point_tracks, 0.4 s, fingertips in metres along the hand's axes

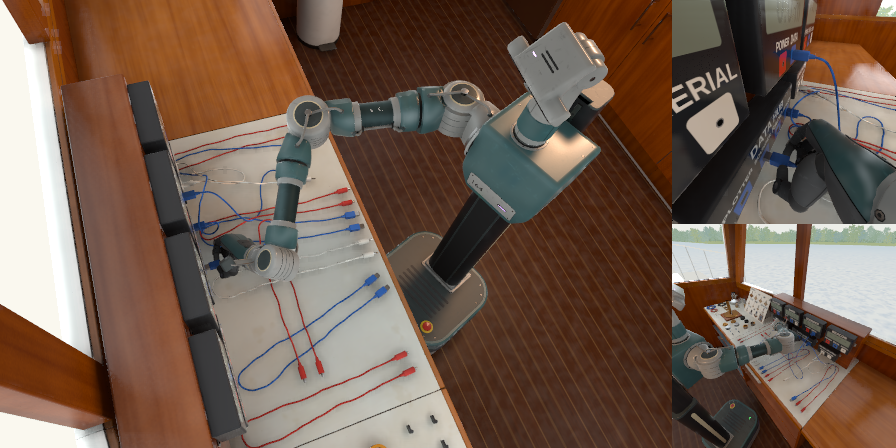R -285 99 1169, -58 54 61, -37 -84 39, 5, tips 17 33 107, 18 59 108, 6 45 62, -10 43 55, -22 42 50. Base. Camera 1985, 8 -46 -89
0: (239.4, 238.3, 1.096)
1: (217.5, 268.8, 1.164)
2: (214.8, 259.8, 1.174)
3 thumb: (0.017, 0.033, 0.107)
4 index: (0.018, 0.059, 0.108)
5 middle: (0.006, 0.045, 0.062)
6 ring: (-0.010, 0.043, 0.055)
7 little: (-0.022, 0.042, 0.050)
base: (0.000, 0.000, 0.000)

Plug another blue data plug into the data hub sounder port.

0: (237.5, 239.4, 1.093)
1: (215.2, 269.0, 1.162)
2: (213.0, 261.7, 1.170)
3 thumb: (0.023, 0.063, 0.084)
4 index: (0.026, 0.031, 0.084)
5 middle: (0.006, 0.045, 0.063)
6 ring: (-0.010, 0.042, 0.056)
7 little: (-0.021, 0.042, 0.051)
